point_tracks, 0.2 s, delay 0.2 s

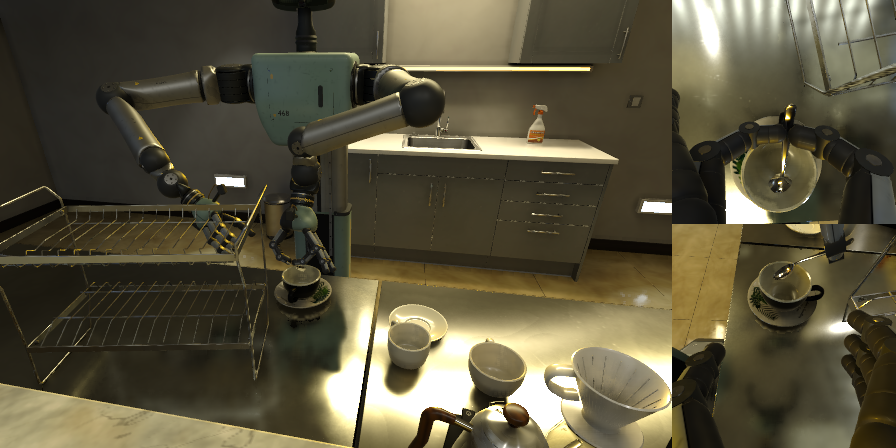R -259 41 1004, 77 64 3, -17 25 -95, 111, tips 0 -65 145, 23 64 147, 0 64 147, -23 64 147. L -108 100 907, -14 99 -8, -97 -12 23, 1, tips 0 13 129, 23 -92 137, 0 -6 130, -23 -97 134. Camera 1477, 0 -91 -41
0: (204.7, 209.8, 1.000)
1: (248.7, 231.4, 1.067)
2: (228.7, 245.5, 0.942)
3: (0.000, -0.065, 0.145)
4: (0.023, 0.064, 0.147)
5: (0.000, 0.064, 0.147)
6: (-0.023, 0.064, 0.147)
10: (298.5, 215.8, 0.917)
11: (287.0, 263.4, 0.909)
12: (295.1, 264.6, 0.904)
13: (0.000, 0.013, 0.129)
14: (0.023, -0.092, 0.137)
15: (0.000, -0.006, 0.130)
16: (-0.023, -0.097, 0.134)

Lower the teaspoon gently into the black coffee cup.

0: (204.7, 209.9, 1.000)
1: (248.8, 231.4, 1.067)
2: (228.7, 245.6, 0.942)
10: (300.4, 229.4, 0.936)
11: (289.4, 276.2, 0.928)
12: (296.9, 277.4, 0.923)
13: (0.000, 0.010, 0.127)
15: (0.000, -0.001, 0.128)
16: (-0.023, -0.098, 0.134)
